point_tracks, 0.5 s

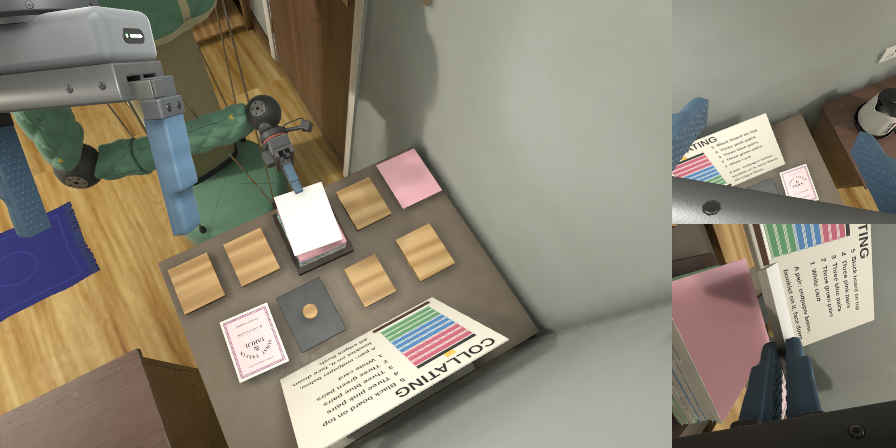R -93 -84 1023, 41 90 -11, 12 -17 -98, 5. L -158 -6 289, 9 92 37, -98 2 21, 110. Base. Camera 1859, 2 -38 -93
0: (276.7, 143.9, 1.036)
1: (296.3, 189.3, 1.035)
2: (296.6, 186.6, 1.010)
10: (40.4, 20.2, 0.245)
11: (23.2, 216.3, 0.302)
12: (188.9, 212.0, 0.276)
base: (0.000, 0.000, 0.000)

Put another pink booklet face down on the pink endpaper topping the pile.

0: (274.5, 152.3, 1.073)
1: (296.0, 194.0, 1.062)
2: (296.1, 191.5, 1.043)
10: (40.2, 20.4, 0.245)
11: (23.4, 216.5, 0.302)
12: (188.9, 212.1, 0.276)
